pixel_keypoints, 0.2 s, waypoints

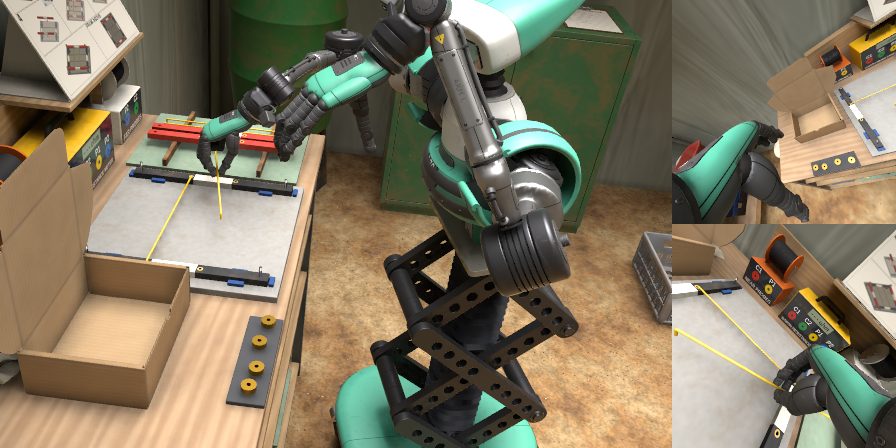R -252 -116 1508, -16 82 55, -98 -6 -19, 1, tips 15 39 124, 24 54 126, 6 56 125, -10 40 62, -22 40 56. L -12 -105 945, -9 83 55, 98 -2 20, 96, tips 15 12 123, 21 -106 124, 4 -106 125, -13 -107 122, -28 -104 102. Base. Camera 1701, 9 -83 -55

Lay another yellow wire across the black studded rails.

R386360471386438472379436474t501504499i500498499m500499499r500500500l500500500 L498252500532381500447381500 B500500500
